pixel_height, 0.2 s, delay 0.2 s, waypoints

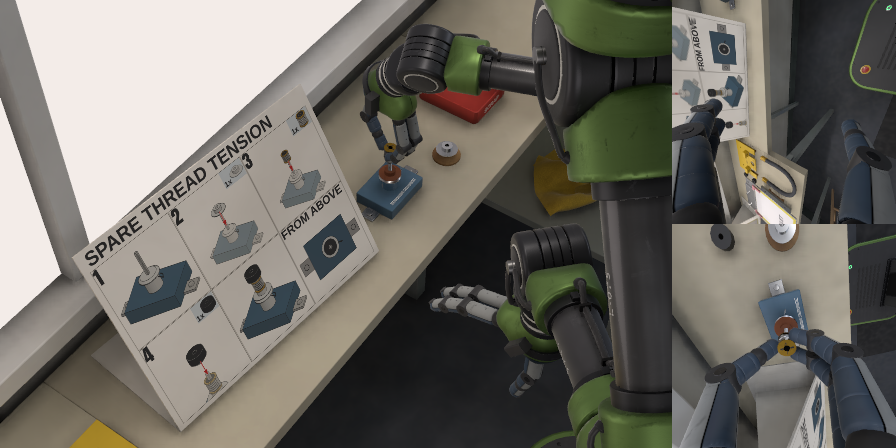R 54 1241 1205, 0 100 0, 69 0 -73, 10, tips 0 -13 145, 12 14 146, -12 13 146. L 157 1162 783, -43 82 38, 62 57 -54, 126, tips 0 75 145, 12 -74 147, -12 -74 147. Base. Camera 1349, -2 76 65, 100 2 0

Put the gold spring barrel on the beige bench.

R387121135500501500490t500505498i500495499m500496499 L481343188 B500500500
